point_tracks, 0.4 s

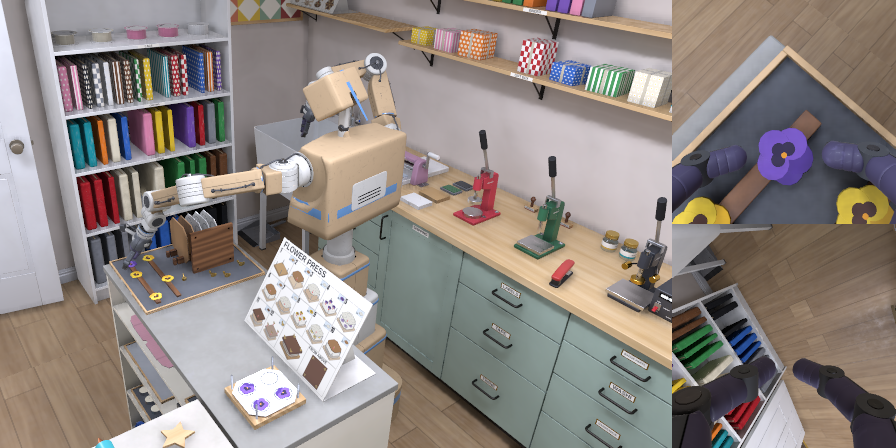R -142 -393 2470, -31 62 72, 7 77 -64, 12, tips 0 -14 146, 0 14 146. L -740 141 2078, -51 72 47, 14 -47 87, 49, tips 0 33 131, 0 -32 132. Base. Camera 2031, 5 -88 -48
0: (309.6, 109.5, 2.384)
1: (301.7, 128.5, 2.480)
2: (301.9, 133.5, 2.460)
3: (0.000, -0.014, 0.146)
4: (0.000, 0.014, 0.146)
10: (140.6, 238.6, 2.022)
11: (133.2, 257.4, 2.108)
12: (124.4, 267.5, 2.047)
13: (0.000, 0.033, 0.131)
14: (0.000, -0.032, 0.132)
base: (0.000, 0.000, 0.000)

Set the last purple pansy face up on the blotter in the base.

0: (309.5, 109.5, 2.384)
1: (301.7, 128.5, 2.480)
2: (301.9, 133.5, 2.460)
4: (0.000, 0.015, 0.146)
10: (140.8, 239.6, 2.023)
11: (133.2, 258.2, 2.110)
12: (124.5, 268.4, 2.049)
14: (0.000, -0.033, 0.132)
